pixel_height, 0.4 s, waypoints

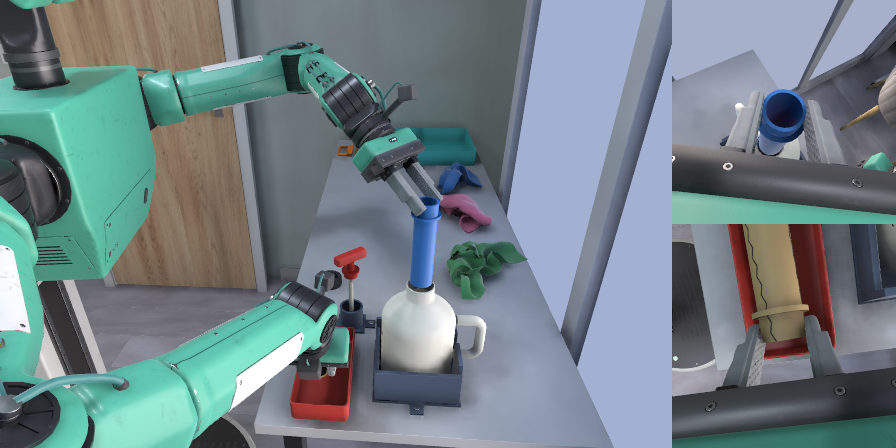R -49 587 577, 4 90 44, 100 0 -9, 36. L 130 323 659, 55 62 -55, -70 -1 -71, 36. Base. Camera 685, -1 48 88, 100 3 0

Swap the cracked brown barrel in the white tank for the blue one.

R317366098500500500488 L422240291500500500488 B500500500
